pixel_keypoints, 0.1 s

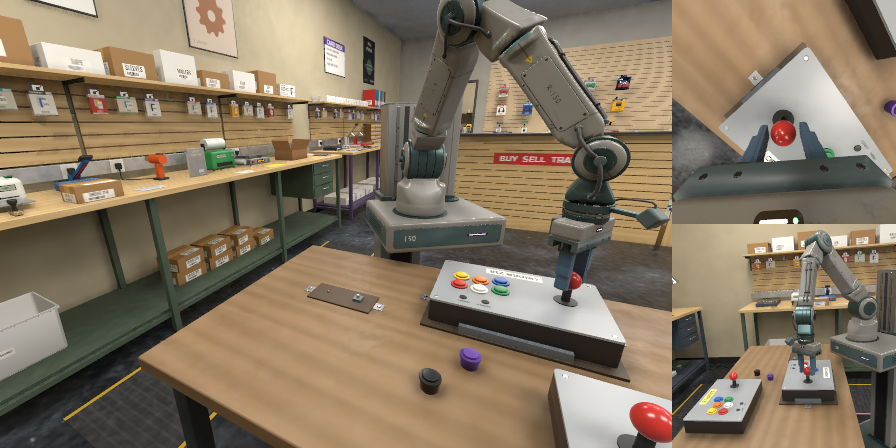R 439 105 562, 3 95 31, -89 16 -42, 43. Base. Camera 391, -2 -95 -31

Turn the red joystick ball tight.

R746490500738577495723587506 B500500500
